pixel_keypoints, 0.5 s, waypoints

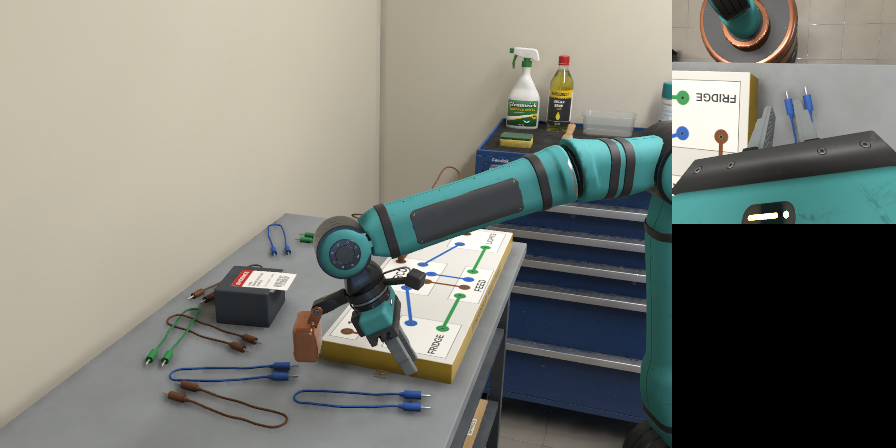R 118 222 1203, 49 84 25, -12 35 -93, 27. Base. Camera 703, -1 -93 -35

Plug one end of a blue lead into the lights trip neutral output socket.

R535657512570733510570755514 B500500500
